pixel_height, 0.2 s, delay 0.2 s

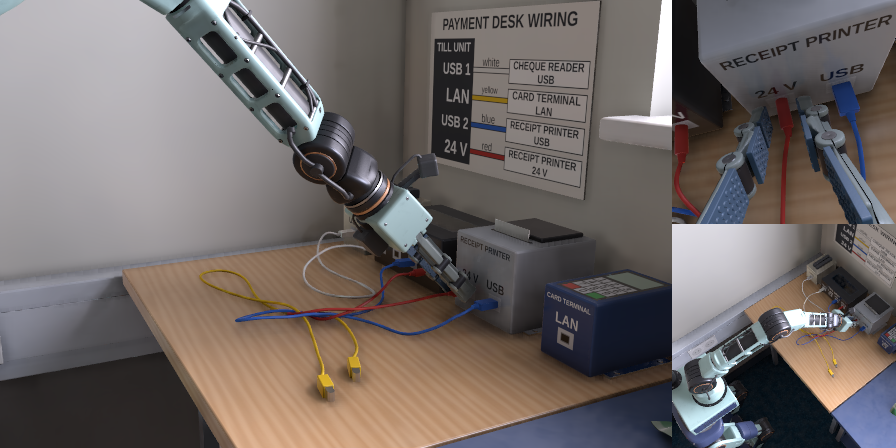R 162 322 951, 63 71 30, 43 0 -90, 27. Camera 372, 0 24 97, 100 0 0

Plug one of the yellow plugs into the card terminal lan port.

R442270069500516499500
